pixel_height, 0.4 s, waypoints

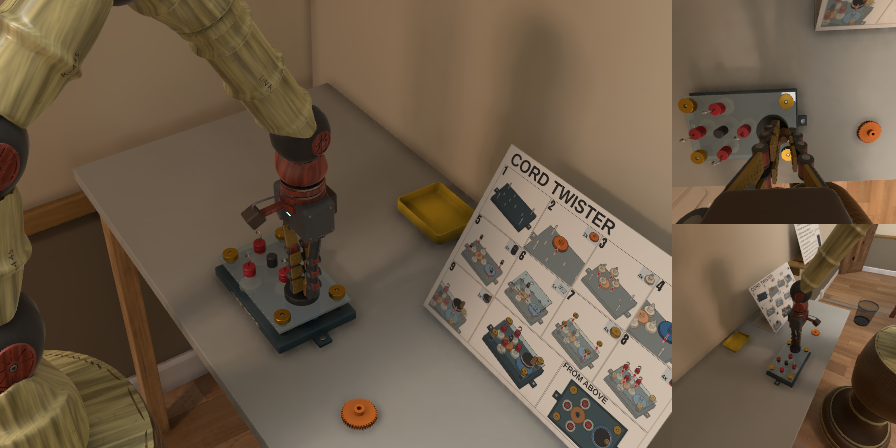R -52 941 998, 1 100 0, 54 0 -84, 13. Base. Camera 1034, -1 64 77, 100 1 0

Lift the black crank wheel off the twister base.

R306268127500500500487 B500500500
